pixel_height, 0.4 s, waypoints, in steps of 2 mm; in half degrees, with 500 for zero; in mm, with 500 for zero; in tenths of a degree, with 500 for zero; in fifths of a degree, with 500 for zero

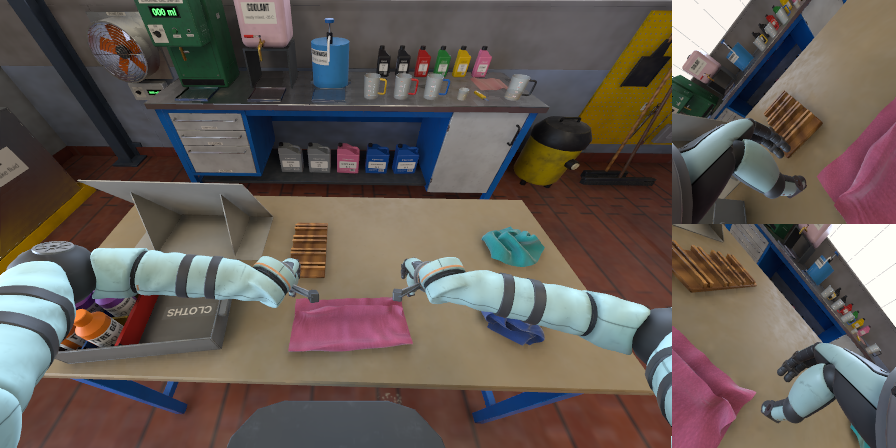R 181 573 336, 0 100 0, 0 0 100, 37, tips 13 15 104, 18 64 105, 4 66 105. L -105 570 333, 0 100 0, -1 0 -100, 36, tips 13 -16 105, 18 -64 105, 4 -65 105. Base. Head 0 45. Camera 1504, 0 72 69, 100 0 0

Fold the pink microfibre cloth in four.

R400297452500498500495t500503500i500498500m500496500 L297300455500500500499t500499500i500502500m500504500 B500500500
